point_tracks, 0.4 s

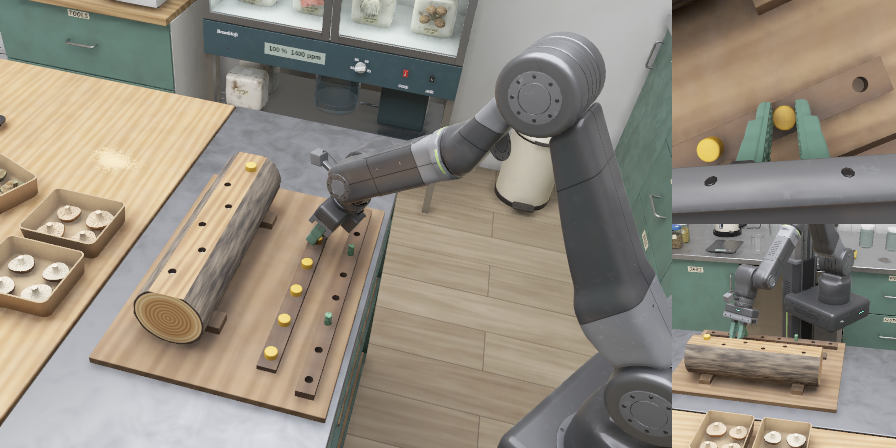R -36 19 1218, -45 52 73, 53 -50 68, 19. Camera 838, 9 -77 -64
0: (344.9, 198.7, 1.131)
1: (310.5, 238.5, 1.205)
2: (321.8, 228.0, 1.232)

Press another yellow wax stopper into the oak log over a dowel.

0: (344.1, 184.4, 1.111)
1: (311.9, 223.1, 1.192)
2: (317.8, 217.7, 1.206)
